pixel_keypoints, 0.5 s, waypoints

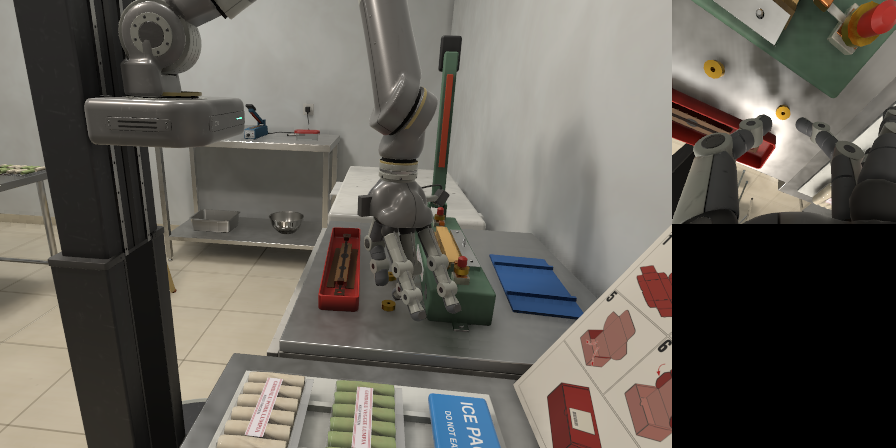R 92 96 703, -3 95 30, 40 29 -87, 32, tips 0 -28 176, 30 125 157, 0 26 178, -30 125 157. Base. Camera 366, 3 -95 -32

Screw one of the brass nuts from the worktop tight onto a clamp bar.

R557505514543594515561615510t500500500i500500500m500500500r500500500 B500500500
